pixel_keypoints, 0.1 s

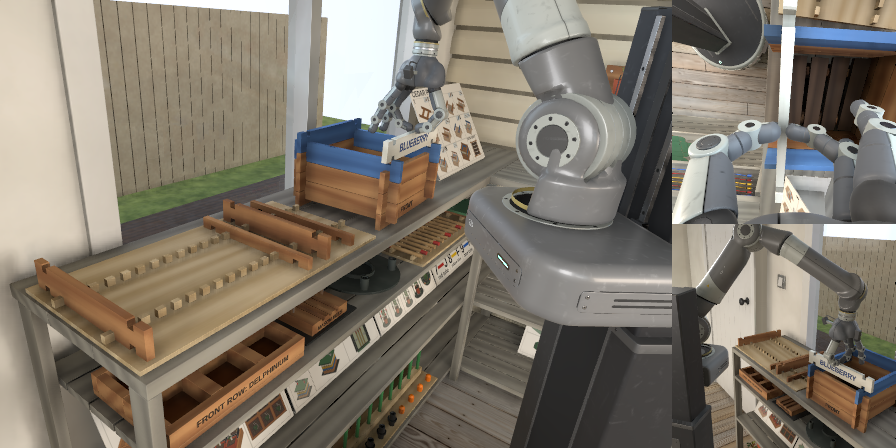R 190 -229 1174, -10 94 33, -84 -25 47, 5, tips 0 -16 158, 30 95 176, 0 12 161, -30 95 176. Base. Camera 448, 6 -92 -39

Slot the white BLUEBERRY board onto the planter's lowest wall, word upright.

R583286502578362502572361499t500508495i500501500m500491495r500500500 B500500500
